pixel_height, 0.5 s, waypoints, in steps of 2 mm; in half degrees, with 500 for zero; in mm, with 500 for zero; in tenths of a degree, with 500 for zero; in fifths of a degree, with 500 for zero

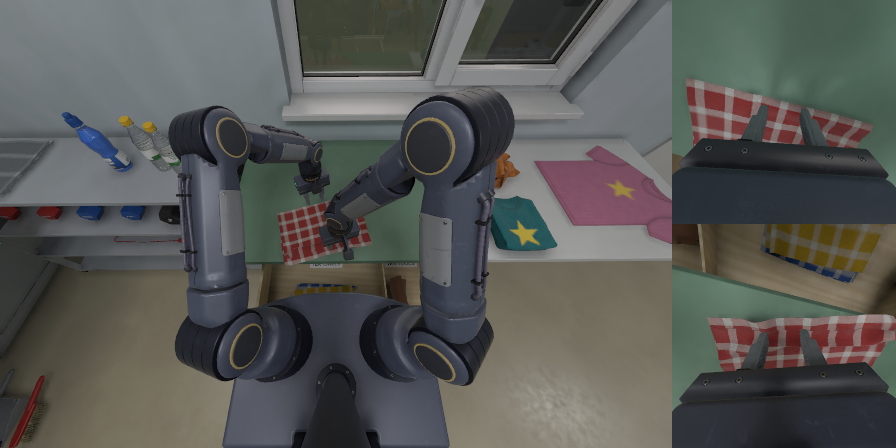R 6 674 311, -3 100 8, -94 0 -33, 44. L -79 677 495, 1 100 -3, 90 1 44, 44. Base. Head 0 60. Camera 1481, 0 87 50, 100 0 0

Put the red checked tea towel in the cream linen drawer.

R327246396502511500500 L316199395499524499500 B500500500
